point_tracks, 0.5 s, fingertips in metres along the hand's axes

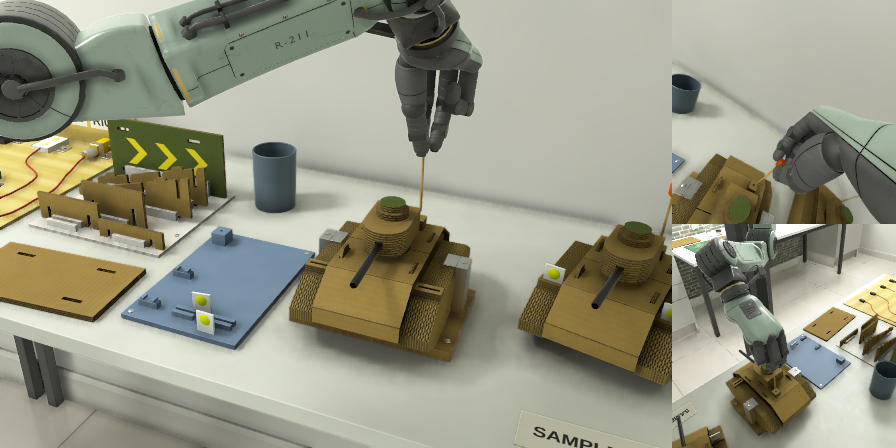R 109 -105 827, 3 83 56, 45 -51 74, 1, tips 20 46 148, 31 70 150, 8 62 149, -13 50 70. Camera 1354, 2 -88 -47
0: (429.3, 41.5, 0.760)
1: (421.2, 141.0, 0.819)
2: (427.2, 134.0, 0.834)
3 thumb: (0.020, 0.046, 0.148)
4 index: (0.031, 0.070, 0.150)
5 middle: (0.008, 0.062, 0.149)
6 ring: (-0.013, 0.050, 0.070)

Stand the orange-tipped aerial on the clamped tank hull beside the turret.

0: (433.3, 51.5, 0.762)
1: (421.7, 149.0, 0.823)
2: (427.5, 142.0, 0.838)
3 thumb: (0.021, 0.048, 0.148)
4 index: (0.030, 0.067, 0.149)
6 ring: (-0.013, 0.050, 0.072)
